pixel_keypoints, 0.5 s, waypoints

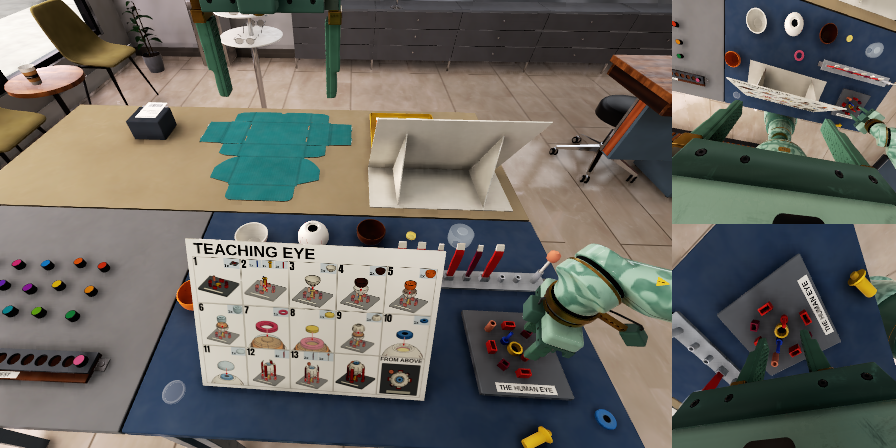R 363 214 581, 3 68 73, -38 69 -62, 45. L -66 -158 354, 0 68 74, 100 2 -2, 110. Base. Camera 660, 0 -67 -74

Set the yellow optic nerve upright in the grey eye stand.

R734645454722696413699721448 L422108498
